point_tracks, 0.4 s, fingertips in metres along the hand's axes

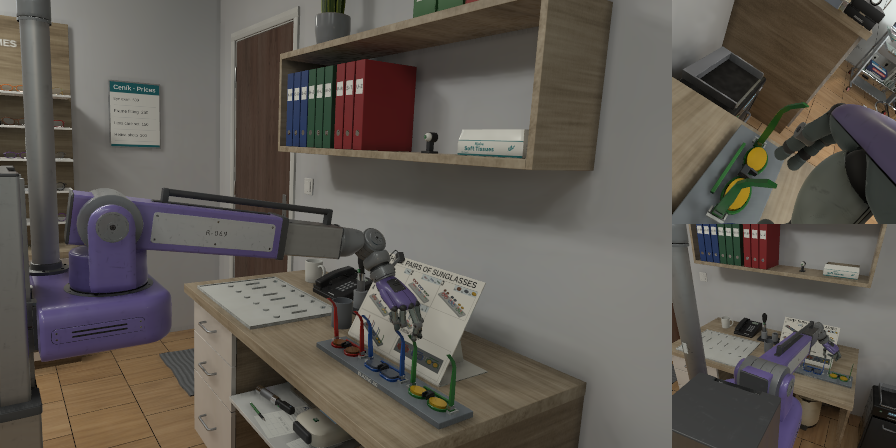R 174 260 1263, 9 96 25, 55 16 -82, 53, tips 12 14 121, 24 82 123, 7 82 123, -9 31 78, -18 32 70. Base. Camera 618, 4 -99 -15
0: (403.2, 283.0, 1.234)
1: (396.3, 323.8, 1.294)
2: (416.0, 333.7, 1.233)
3 thumb: (0.012, 0.014, 0.121)
4 index: (0.024, 0.082, 0.123)
5 middle: (0.007, 0.082, 0.123)
6 ring: (-0.009, 0.031, 0.078)
7 little: (-0.018, 0.032, 0.070)
base: (0.000, 0.000, 0.000)

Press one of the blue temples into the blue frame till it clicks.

0: (403.8, 290.1, 1.240)
1: (396.8, 330.5, 1.301)
2: (417.2, 340.8, 1.238)
3 thumb: (0.018, 0.011, 0.122)
6 ring: (-0.009, 0.031, 0.077)
